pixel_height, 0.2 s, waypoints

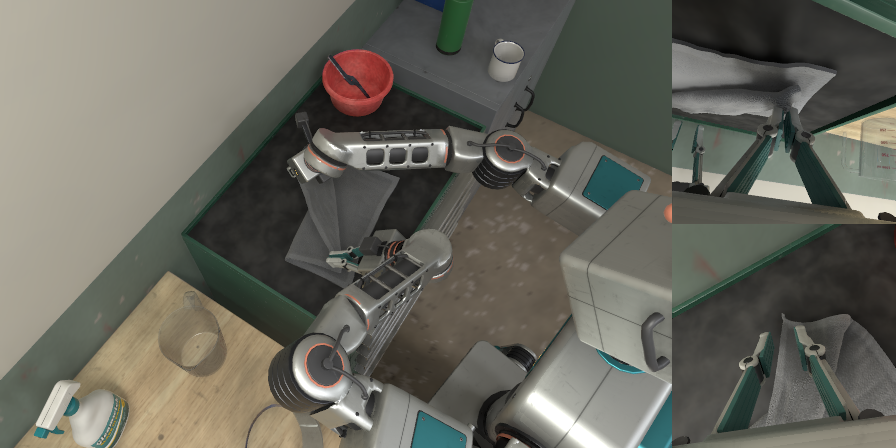R -81 1065 739, -28 84 46, 80 -7 60, 29. L 5 1076 501, -65 70 30, -42 1 -91, 3. Camera 1126, 0 88 48, 100 0 0

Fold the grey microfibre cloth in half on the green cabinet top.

R299165063501509499500 L336260049498500499499
